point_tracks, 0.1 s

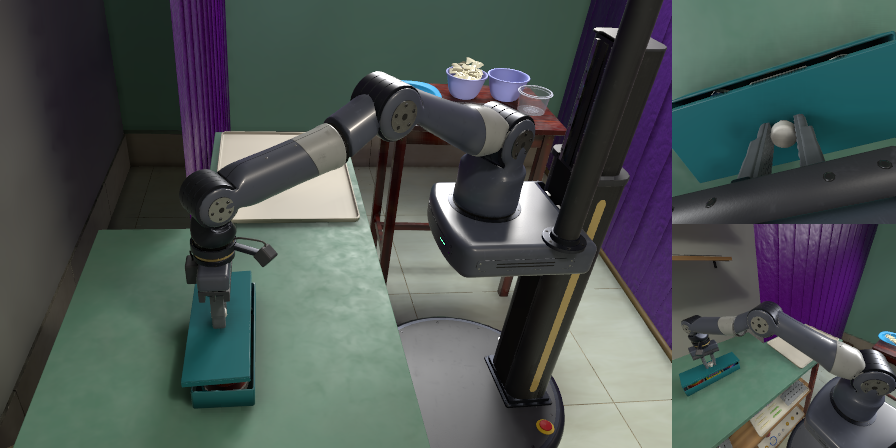R -194 150 976, -4 84 55, 11 55 -83, 25. Base. Camera 754, 6 -83 -56
0: (213.5, 254.9, 0.910)
1: (219.3, 304.1, 0.994)
2: (217.9, 322.3, 0.957)
base: (0.000, 0.000, 0.000)

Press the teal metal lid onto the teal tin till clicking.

0: (215.8, 256.2, 0.912)
1: (221.2, 307.6, 0.991)
2: (220.2, 321.1, 0.964)
